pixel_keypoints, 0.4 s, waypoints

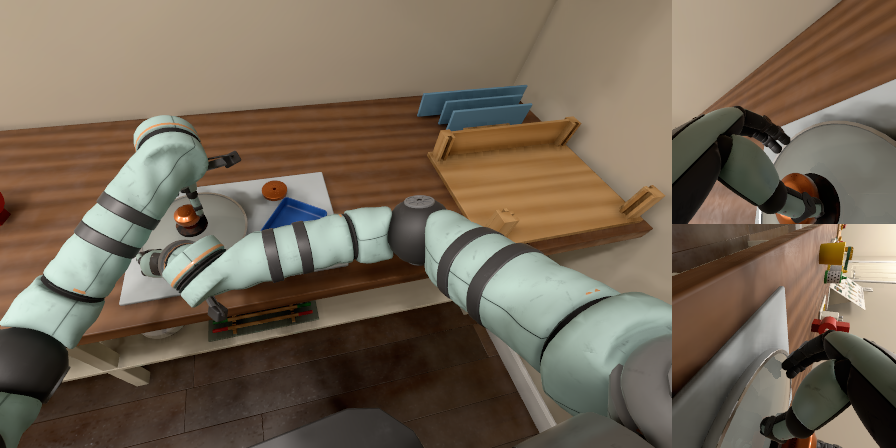R -284 59 564, -12 -10 99, -99 5 -11, 51, tips 4 9 103, 13 74 105, 3 71 105. L -277 -47 589, -5 62 78, 69 59 -42, 61, tips 14 1 104, 18 -73 106, 3 -72 105. Base. Camera 524, 5 -61 -79

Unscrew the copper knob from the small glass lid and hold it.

R314574523365547518325551519t509499501i504496501m501500500 L318375523350470520338436519t499488500i500500500m500500500 B500500500
